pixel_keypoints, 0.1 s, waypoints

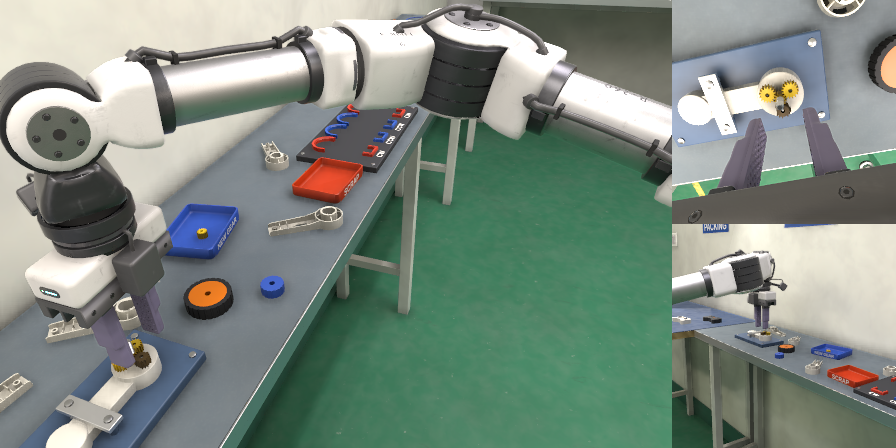R -192 108 477, 4 82 57, 35 -54 76, 34. Camera 424, -3 -82 -56

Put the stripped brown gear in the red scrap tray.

R270546529291715533321665518
